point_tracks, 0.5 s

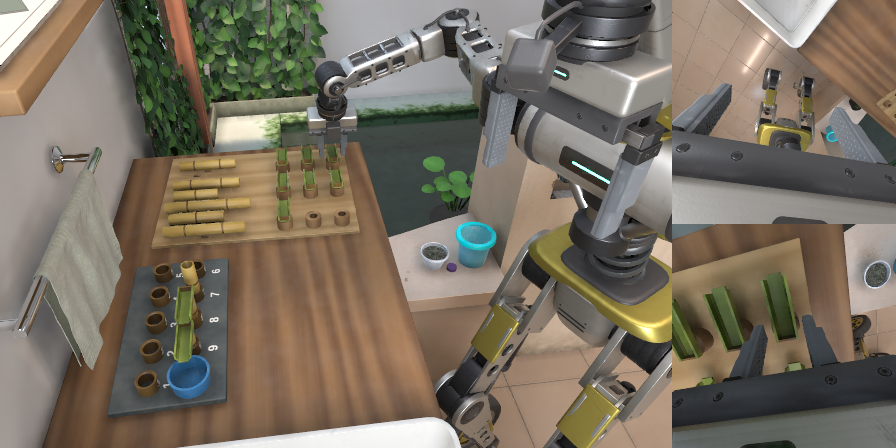R -9 -179 1302, 0 62 78, 100 -8 6, 40. L 180 -34 457, 1 77 64, -53 -53 66, 110. Base. Camera 748, -2 -77 -64
0: (330.9, 111.1, 1.208)
1: (318.8, 150.6, 1.300)
2: (343.5, 148.9, 1.304)
10: (585.3, 45.1, 0.381)
11: (490.6, 149.2, 0.500)
12: (611.7, 223.2, 0.415)
base: (0.000, 0.000, 0.000)

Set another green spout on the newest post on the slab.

0: (331.1, 114.2, 1.215)
1: (319.1, 153.3, 1.307)
2: (343.6, 151.6, 1.311)
10: (585.4, 45.2, 0.381)
11: (490.7, 149.3, 0.500)
12: (611.9, 223.3, 0.415)
